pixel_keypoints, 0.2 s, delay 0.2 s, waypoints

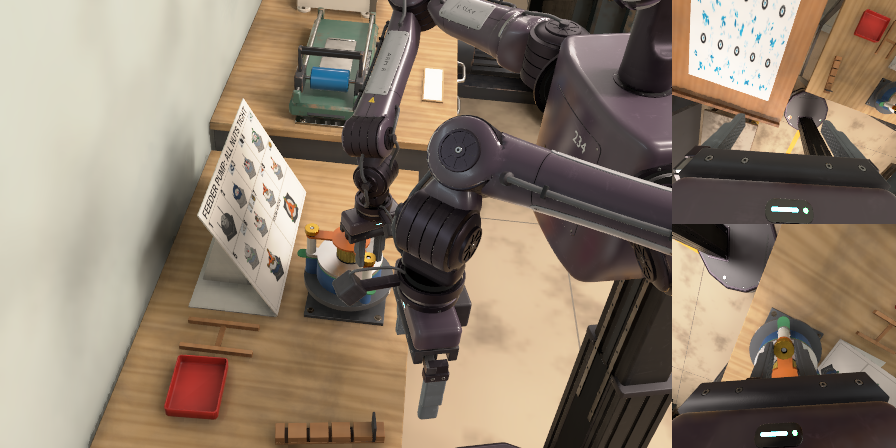R 64 65 1536, -4 75 66, -90 26 -34, 28. L 91 161 888, -4 75 66, -14 -66 74, 110. Base. Camera 1245, 4 -75 -66

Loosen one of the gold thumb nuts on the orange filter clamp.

R535479500545542501518554499 L590599501567643500591778500 B500500500
